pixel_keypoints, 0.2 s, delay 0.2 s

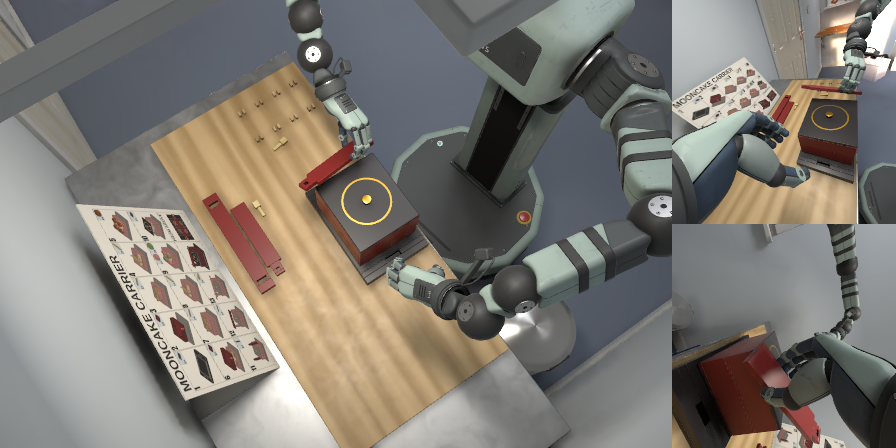R 37 -157 1312, 1 77 64, 69 45 -56, 31, tips 13 15 104, 18 58 105, 4 58 106, -10 59 102. L 146 74 1124, 14 -21 97, 98 14 -11, 49, tips 12 -9 105, 17 -70 105, 3 -72 105, -10 -71 102. Base. Camera 1351, -3 -33 -94

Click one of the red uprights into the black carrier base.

R532306470527395446542399450t502518497i499489497m500493498r500501500 L580604478603548470559547472t500501500i501500500m500501500r500500500 B500500500
